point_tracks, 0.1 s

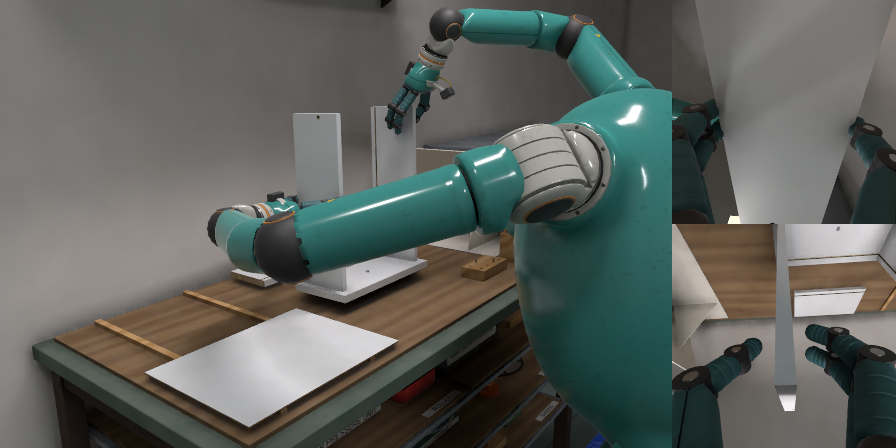R 151 -225 1386, -33 79 52, -66 20 -72, 40, tips 0 -29 145, 12 28 146, -12 28 146. L -34 -43 1239, 66 -22 71, -75 -13 65, 110, tips 0 67 145, 12 -61 147, -12 -61 147. Base. Camera 480, -3 -97 -24
0: (423.0, 75.4, 1.323)
1: (409.1, 122.8, 1.407)
2: (393.7, 124.9, 1.364)
3: (0.000, -0.029, 0.145)
4: (0.012, 0.028, 0.146)
5: (-0.012, 0.028, 0.146)
10: (274.8, 214.0, 1.154)
11: (295.7, 198.5, 1.282)
12: (342.5, 205.2, 1.197)
13: (0.000, 0.067, 0.145)
14: (0.012, -0.061, 0.147)
15: (-0.012, -0.061, 0.147)
base: (0.000, 0.000, 0.000)

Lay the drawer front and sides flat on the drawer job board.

0: (423.1, 75.1, 1.323)
1: (408.6, 122.5, 1.406)
2: (394.3, 124.4, 1.365)
3: (0.000, -0.025, 0.145)
4: (0.012, 0.024, 0.146)
5: (-0.012, 0.024, 0.146)
10: (275.1, 214.5, 1.154)
11: (298.2, 199.2, 1.278)
12: (339.9, 205.4, 1.202)
13: (0.000, 0.026, 0.146)
14: (0.012, -0.030, 0.147)
15: (-0.012, -0.027, 0.147)
